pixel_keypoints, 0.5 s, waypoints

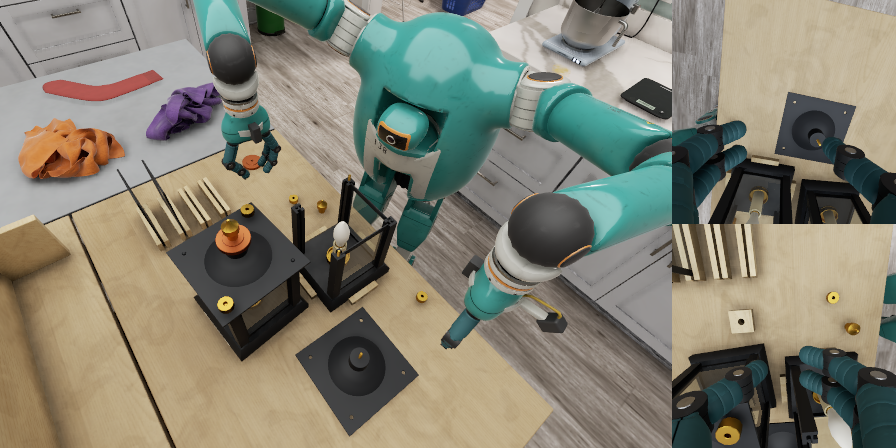R -168 -116 740, -4 58 81, 80 -48 37, 26, tips 0 -23 145, 12 21 147, -12 21 147. L 191 145 536, -7 60 80, -69 55 -47, 64, tips 0 42 146, 12 -40 147, -12 -40 147. Base. Camera 770, 7 -59 -80

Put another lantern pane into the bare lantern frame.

R309330535316409527341395531t500500499i500501500m500500500 L660588500610674498641614502t500500500i500500500m500500500
